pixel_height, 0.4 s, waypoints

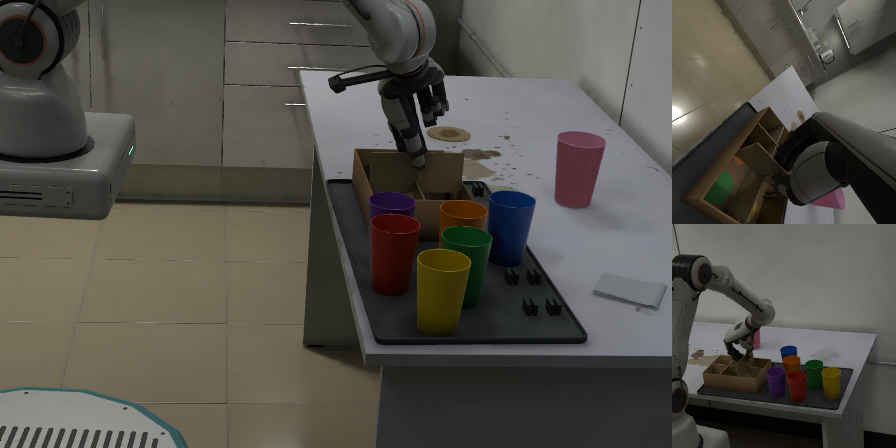R 171 613 1758, 34 94 8, -11 -5 99, 13, tips 22 49 176, 33 84 178, 9 84 178, -14 57 92, -31 55 83. Camera 739, 2 39 92, 100 -6 0

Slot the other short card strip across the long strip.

R418138155483500538501t500500500i500500500m500500500r500500501l501500502
